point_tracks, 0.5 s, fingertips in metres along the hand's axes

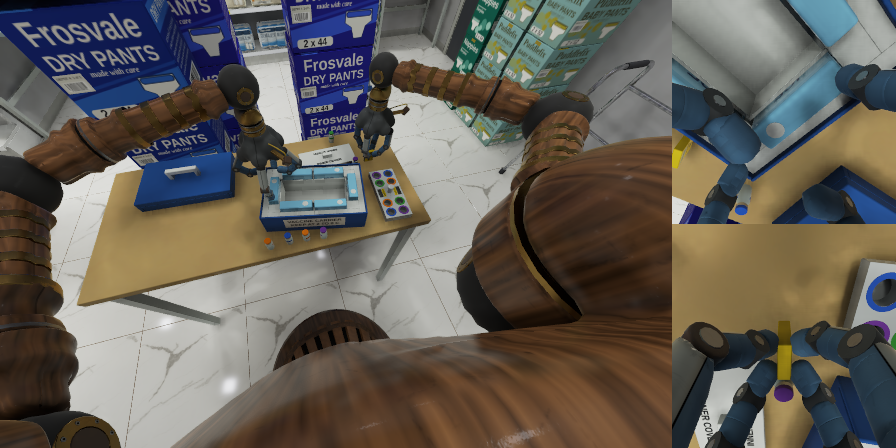R 131 -281 861, 0 50 87, -46 77 -44, 19, tips 0 -19 179, 19 1 179, 0 20 179, -19 0 178. L -203 -145 715, 0 50 86, 8 86 -50, 108, tips 0 66 178, 34 0 132, 0 -62 180, -34 0 132. Base. Camera 673, 0 -50 -87
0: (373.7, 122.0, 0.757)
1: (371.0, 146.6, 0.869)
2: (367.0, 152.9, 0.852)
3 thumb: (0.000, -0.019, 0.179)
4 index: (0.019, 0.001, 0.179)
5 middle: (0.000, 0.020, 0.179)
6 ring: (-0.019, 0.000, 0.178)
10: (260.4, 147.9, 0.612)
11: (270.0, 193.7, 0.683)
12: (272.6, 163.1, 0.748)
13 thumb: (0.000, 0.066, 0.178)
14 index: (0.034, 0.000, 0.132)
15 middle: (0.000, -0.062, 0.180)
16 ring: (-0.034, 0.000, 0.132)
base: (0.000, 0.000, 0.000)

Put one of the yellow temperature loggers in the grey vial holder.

0: (384.8, 126.4, 0.720)
1: (381.0, 153.6, 0.827)
2: (376.0, 156.2, 0.820)
3 thumb: (0.000, -0.014, 0.177)
4 index: (0.012, 0.000, 0.176)
5 middle: (0.000, 0.015, 0.176)
6 ring: (-0.014, 0.000, 0.176)
10: (263.9, 110.0, 0.603)
11: (273.2, 160.5, 0.674)
12: (275.5, 132.4, 0.739)
13 thumb: (0.000, 0.067, 0.179)
15 middle: (-0.001, -0.061, 0.180)
